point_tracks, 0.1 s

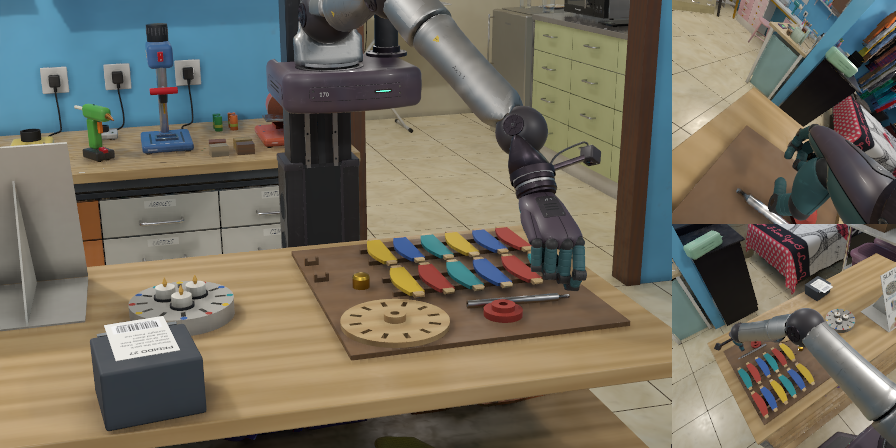R 323 91 1374, 3 95 31, 24 29 -93, 17, tips 17 23 106, 18 67 108, 6 44 74, -10 40 66, -21 40 59. Base. Camera 561, -3 -95 -30
0: (562.6, 206.8, 1.337)
1: (552.9, 281.9, 1.391)
2: (564.7, 290.9, 1.357)
3: (0.017, 0.023, 0.106)
4: (0.018, 0.067, 0.108)
5: (0.006, 0.044, 0.074)
6: (-0.010, 0.040, 0.066)
7: (-0.021, 0.040, 0.059)
base: (0.000, 0.000, 0.000)

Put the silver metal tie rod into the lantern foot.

0: (562.5, 207.3, 1.339)
1: (553.1, 282.6, 1.392)
2: (564.1, 291.1, 1.360)
3: (0.017, 0.026, 0.106)
4: (0.018, 0.066, 0.108)
5: (0.006, 0.044, 0.073)
6: (-0.010, 0.041, 0.065)
